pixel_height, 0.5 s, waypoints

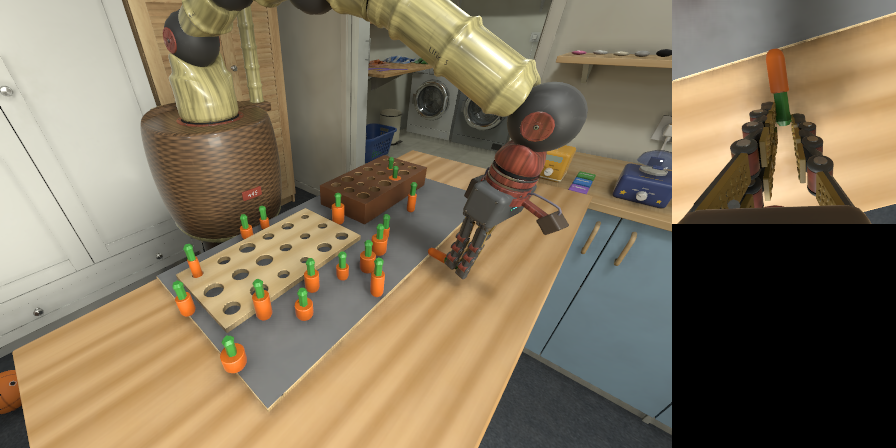R 232 374 431, -10 98 16, 84 0 55, 14. Camera 419, -1 55 83, 100 2 0

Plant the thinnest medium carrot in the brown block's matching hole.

R425206109446532470486
